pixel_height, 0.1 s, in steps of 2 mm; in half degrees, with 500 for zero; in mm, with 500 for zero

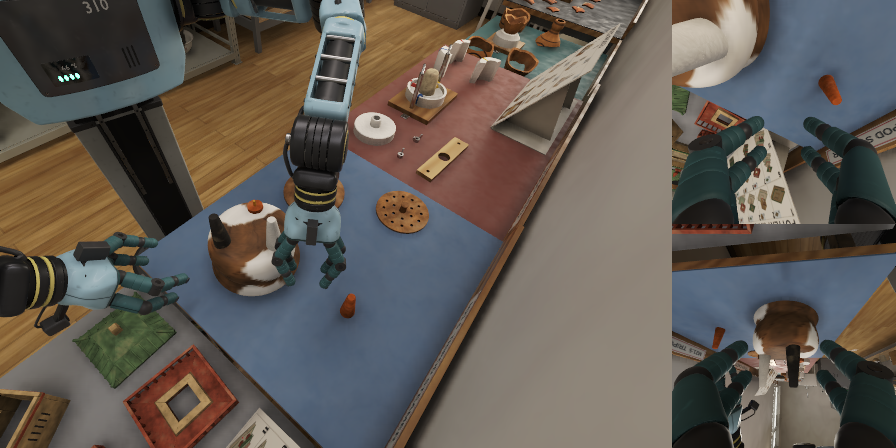R -240 474 240, 50 71 50, -72 3 69, 74, tips 19 -45 131, 19 45 131, -19 45 131, -19 -45 131. L -6 485 251, -4 93 -37, 100 3 -3, 40, tips 18 28 131, 19 -28 131, -19 -27 131, -19 27 131. Camera 1436, 7 81 59, 100 -8 0

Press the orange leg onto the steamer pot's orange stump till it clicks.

R158268481500500500501t500499500i500500499m500500500r500500500 L341281459498500497501t500500499i500500500m500499500r500501500
